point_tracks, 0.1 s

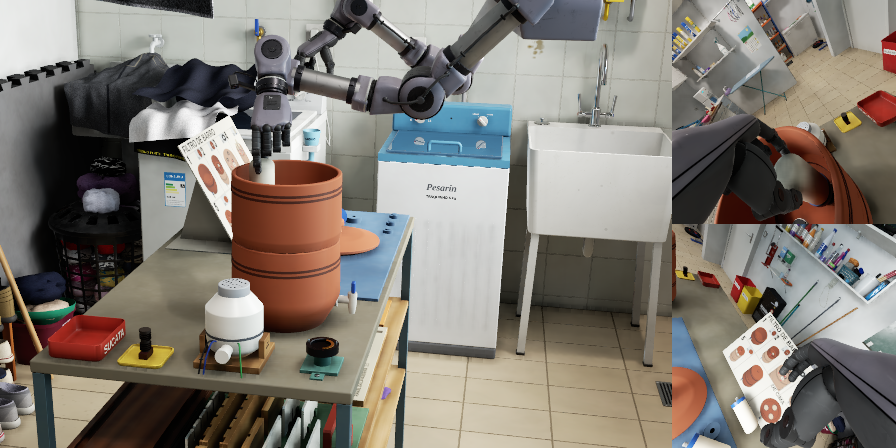R -60 -365 2450, -1 95 30, -96 7 -28, 67, tips 15 6 124, 24 87 126, 5 87 125, -11 40 66, -27 38 59. L -143 -119 1856, 0 96 30, 0 -30 96, 27, tips 15 -17 124, 23 -73 125, 5 -45 63, -12 -43 56, -28 -40 51. Base. Camera 754, 2 -96 -29
0: (312.4, 36.2, 2.415)
1: (328.0, 82.4, 2.463)
2: (295.9, 83.4, 2.438)
3: (0.015, 0.006, 0.124)
4: (0.024, 0.087, 0.126)
5: (0.005, 0.087, 0.125)
6: (-0.011, 0.040, 0.066)
7: (-0.027, 0.038, 0.059)
10: (261.1, 102.2, 1.820)
11: (263.3, 159.9, 1.878)
12: (261.5, 165.5, 1.834)
13: (0.015, -0.017, 0.124)
14: (0.023, -0.073, 0.125)
15: (0.005, -0.045, 0.063)
16: (-0.012, -0.043, 0.056)
17: (-0.028, -0.040, 0.051)
base: (0.000, 0.000, 0.000)

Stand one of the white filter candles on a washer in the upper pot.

0: (312.3, 36.1, 2.415)
1: (327.9, 82.4, 2.462)
2: (295.9, 83.4, 2.438)
4: (0.024, 0.088, 0.126)
6: (-0.012, 0.041, 0.065)
7: (-0.027, 0.037, 0.059)
10: (261.3, 111.6, 1.825)
11: (263.1, 169.7, 1.876)
12: (261.8, 173.6, 1.846)
13: (0.021, -0.056, 0.111)
14: (0.020, -0.036, 0.110)
